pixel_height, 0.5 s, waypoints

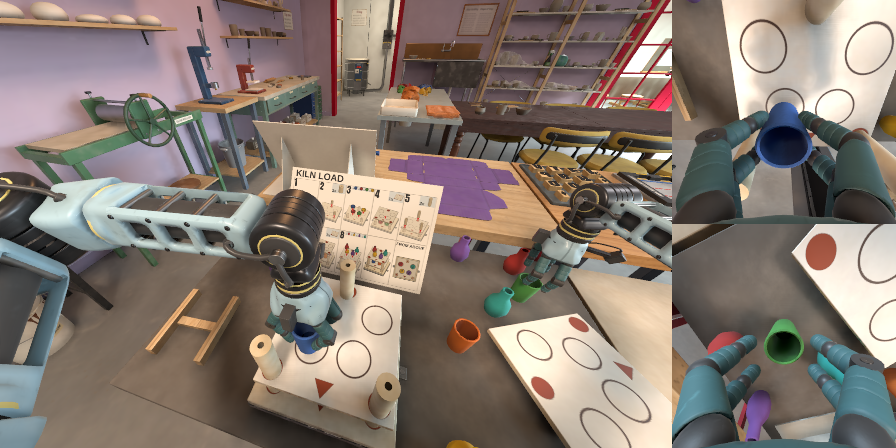R 506 456 357, 0 100 0, -57 0 -82, 55, tips 18 -36 131, 19 35 131, -19 35 131, -19 -35 131. L -50 376 181, 0 100 0, 96 0 -26, 29, tips 19 22 130, 19 -23 131, -19 -22 130, -19 22 130. Base. Camera 554, 0 63 77, 100 0 0

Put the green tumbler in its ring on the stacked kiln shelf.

R527281063500500500493t500505500i500495500m500495500r500505500 L307331164500500500486t499488496i500521492m500519493r500480493 B500500500
